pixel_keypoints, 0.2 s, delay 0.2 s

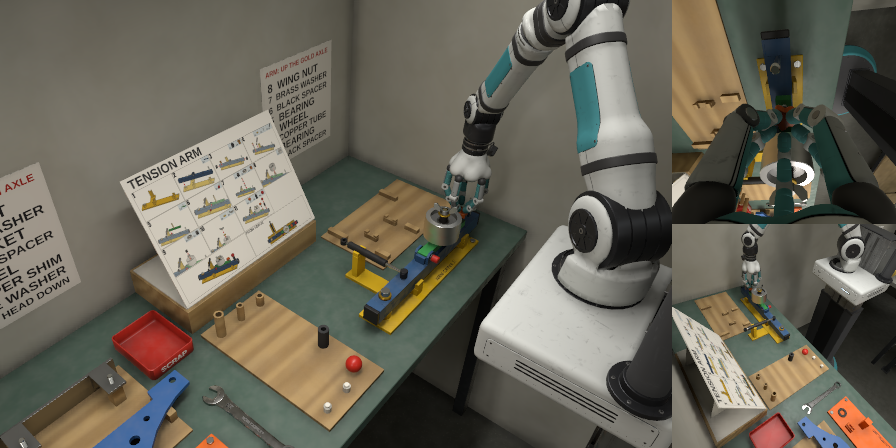R 315 -50 1406, -7 82 56, -12 55 -82, 19, tips 0 -18 147, 17 -6 147, 10 15 147, -10 14 147, -17 -6 147. Base. Camera 953, 2 -79 -61

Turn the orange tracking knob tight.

R633409502623467500623477504t500500500i500500500m500500500r500500500l500501500 B500500500
